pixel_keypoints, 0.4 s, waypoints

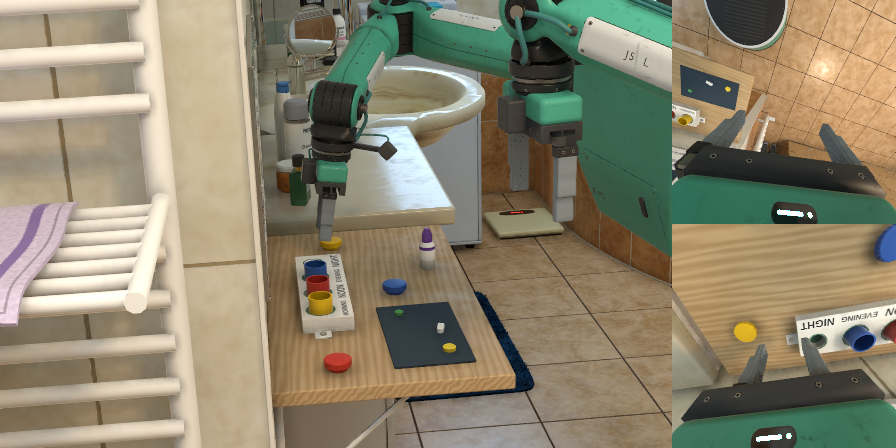R -20 6 1818, -10 95 31, 8 32 -94, 51. L 227 -33 1225, 5 94 33, 23 31 -92, 110. Camera 661, -5 -94 -33

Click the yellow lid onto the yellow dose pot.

R501399537492490536495509537 L703297500726479500679431500
